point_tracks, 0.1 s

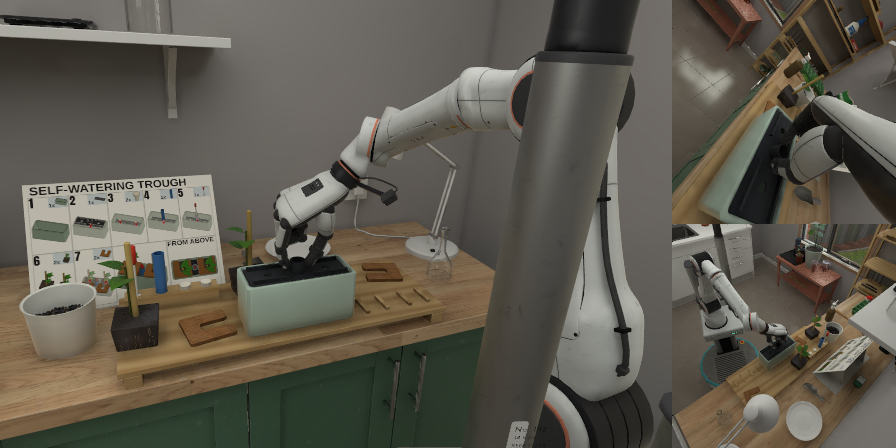R -79 76 940, -16 82 55, -92 8 -38, 13, tips 21 42 177, 21 89 179, 9 64 89, -14 60 80, -31 59 73. Base. Camera 579, 5 -93 -35
0: (304.3, 211.5, 0.874)
1: (304.7, 258.8, 0.946)
2: (289.5, 260.5, 0.933)
3: (0.021, 0.042, 0.177)
4: (0.021, 0.089, 0.179)
5: (0.009, 0.064, 0.089)
6: (-0.014, 0.060, 0.080)
7: (-0.031, 0.059, 0.073)
base: (0.000, 0.000, 0.000)

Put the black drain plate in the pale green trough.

0: (304.1, 215.3, 0.877)
1: (301.5, 262.4, 0.947)
2: (292.4, 263.5, 0.939)
3: (0.023, 0.060, 0.172)
4: (0.024, 0.072, 0.173)
7: (-0.030, 0.059, 0.073)
